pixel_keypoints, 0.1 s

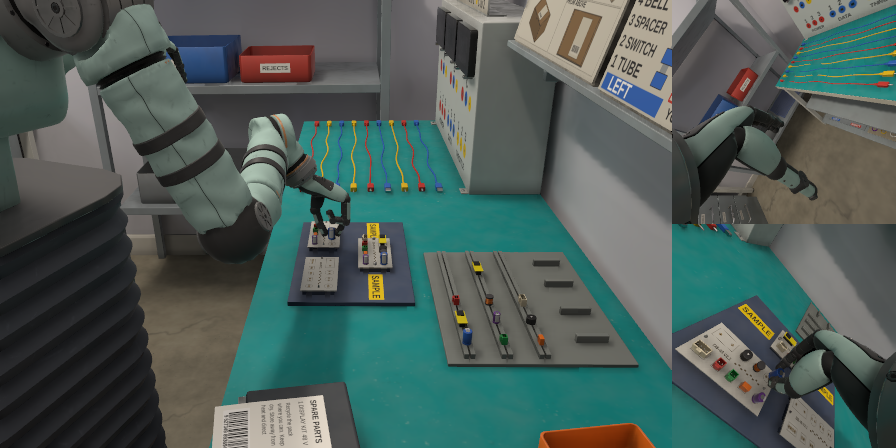R -7 12 1085, 2 91 42, 100 0 -4, 4, tips 13 27 104, 13 50 105, 5 37 61. L -356 -301 1275, 1 91 42, -38 39 -84, 81, tips 13 10 103, 18 -89 104, 3 -89 105. Base. Camera 511, -2 -91 -42

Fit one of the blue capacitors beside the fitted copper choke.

R494416500490508500501508501t500502500i500499500m500500500 L325200500 B500500500
